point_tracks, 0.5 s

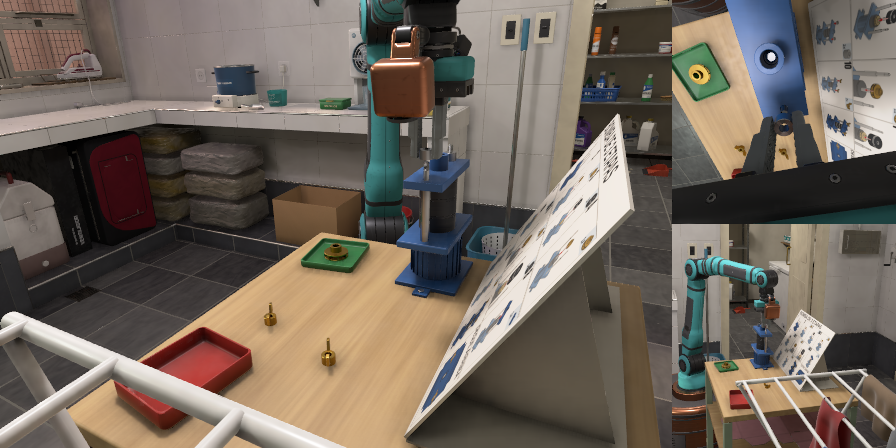R 128 -106 643, 5 93 36, 88 13 -46, 19. Camera 1170, -5 -93 -36
0: (427.7, 57.6, 0.600)
1: (412.4, 147.3, 0.652)
2: (439.1, 148.9, 0.634)

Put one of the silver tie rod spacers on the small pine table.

0: (379.4, 81.9, 0.563)
1: (373.7, 175.5, 0.611)
2: (387.6, 176.7, 0.602)
